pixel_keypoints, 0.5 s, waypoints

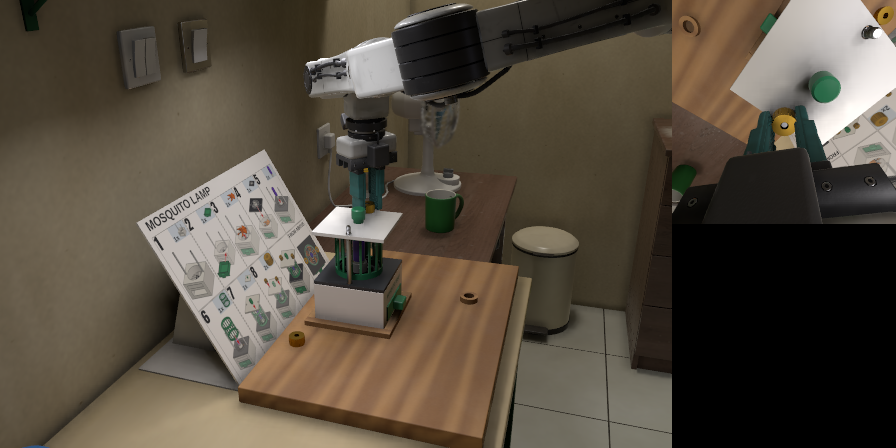R 55 -37 1118, 3 93 37, -86 21 -46, 25. Base. Camera 1359, -3 -93 -37

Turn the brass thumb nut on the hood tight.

R529369500541461507517475492 B500500500
